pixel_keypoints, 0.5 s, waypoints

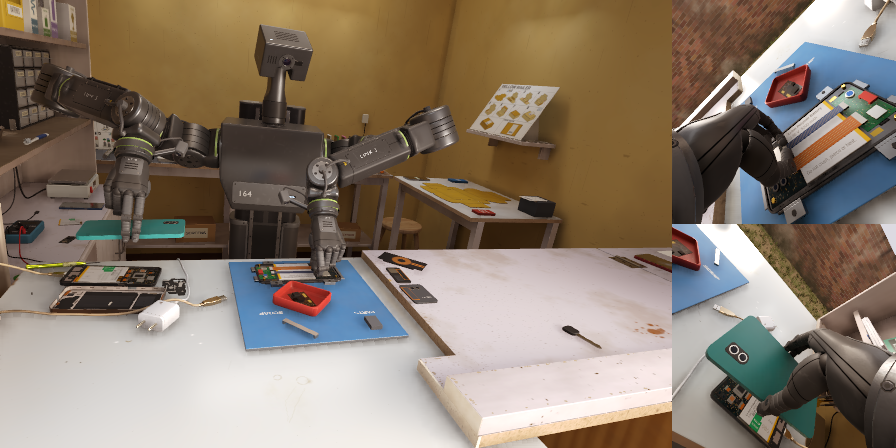R -348 4 737, -19 94 27, 30 32 -90, 72, tips 14 -2 105, 20 82 105, 5 82 106, -9 36 47, -19 35 43. L -40 100 857, -15 94 30, -29 -33 90, 0, tips 15 -31 91, 15 -48 92, 6 -38 53, -8 -35 47, -18 -35 43. Base. Camera 375, 12 -94 -31

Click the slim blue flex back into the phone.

R303400499301492491296514510t502535498i499482501m500483499r500500500l501499500 L488488500477569504480577497t500503500i500497500m500501502r500500501l500500501 B500500500
